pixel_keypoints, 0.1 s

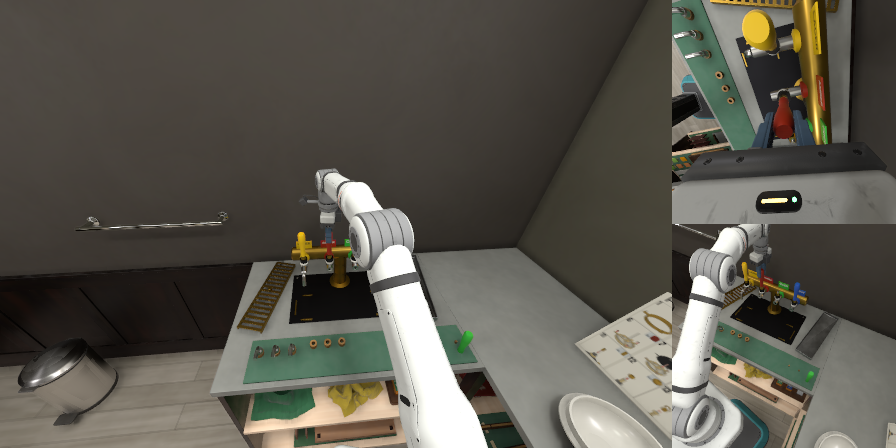R -26 49 838, 0 85 53, 5 -53 85, 26. Base. Camera 806, 0 -85 -53

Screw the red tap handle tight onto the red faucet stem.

R491476497491520512494516483 B500500500
